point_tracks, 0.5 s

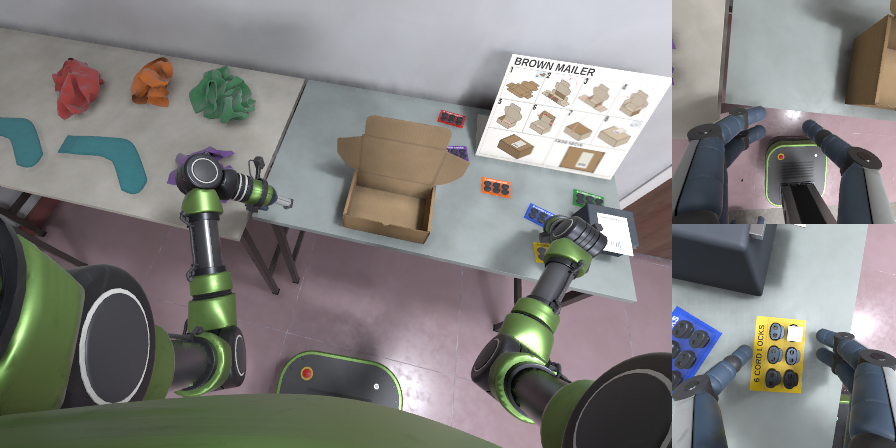R 611 80 906, 44 48 76, 4 84 -55, 70, tips 0 -44 145, 12 43 147, -12 43 147. L -157 -51 848, 20 15 97, 97 12 -22, 39, tips 0 29 145, 12 -28 147, -12 -27 146. Base. Camera 1642, 0 -46 -89
0: (559.5, 231.9, 0.815)
1: (549.8, 237.8, 0.931)
2: (563.0, 266.6, 0.882)
3: (0.000, -0.044, 0.145)
4: (0.012, 0.043, 0.147)
5: (-0.012, 0.043, 0.147)
10: (253.7, 191.9, 0.732)
11: (284.9, 204.6, 0.841)
12: (263.6, 202.1, 0.854)
13: (0.000, 0.029, 0.145)
14: (0.012, -0.028, 0.147)
15: (-0.012, -0.027, 0.146)
base: (0.000, 0.000, 0.000)

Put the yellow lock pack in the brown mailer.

0: (559.0, 232.5, 0.817)
1: (551.1, 242.2, 0.926)
2: (560.6, 262.9, 0.891)
3: (0.000, -0.032, 0.145)
4: (0.012, 0.030, 0.147)
5: (-0.012, 0.030, 0.147)
14: (0.012, -0.027, 0.147)
